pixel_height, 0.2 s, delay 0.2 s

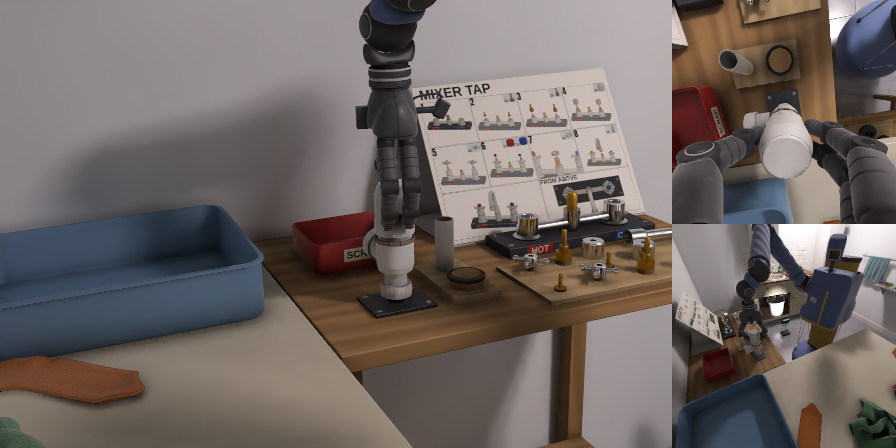R 67 362 1187, 0 100 0, 11 0 -99, 47, tips 0 -35 176, 15 35 178, -15 35 178. Base. Camera 513, -1 31 95, 100 5 0

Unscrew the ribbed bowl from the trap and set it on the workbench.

R390207152501398501485t500515496i500489498m500489498 B500500500
